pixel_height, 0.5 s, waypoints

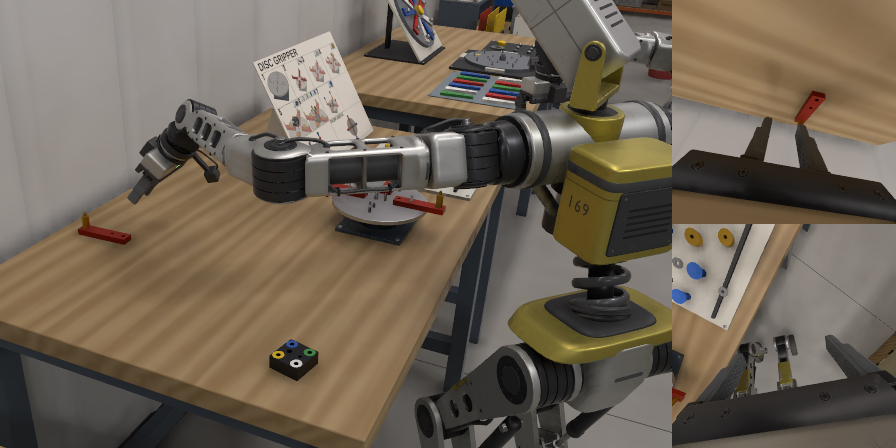R 483 500 1487, 0 100 0, 92 0 38, 110. L -351 577 1232, -58 79 17, -30 -1 -95, 34. Base. Camera 662, 2 45 89, 100 -5 0

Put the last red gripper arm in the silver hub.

L098203070506496517500 B500500500
